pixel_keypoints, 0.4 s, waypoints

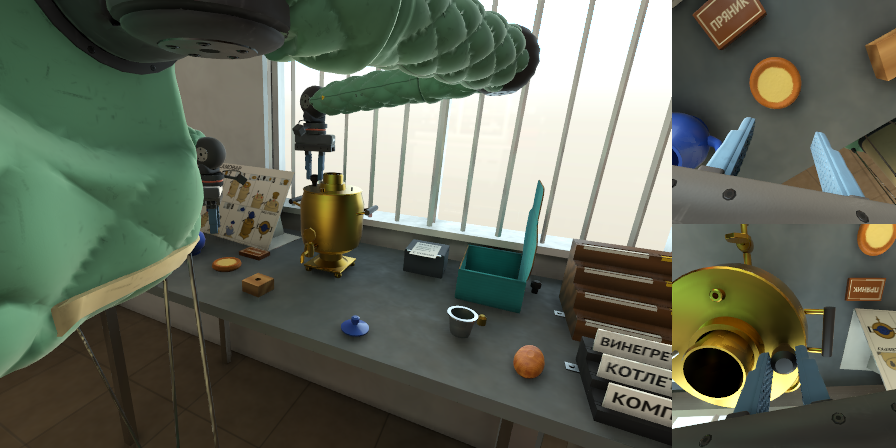R -64 -145 1013, -3 96 28, -96 -10 25, 25. L -353 5 983, -2 96 28, 24 28 -93, 59. Base. Camera 437, 3 -96 -28

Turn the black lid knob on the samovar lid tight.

R478365500480428490476426510 L376441500 B500500500
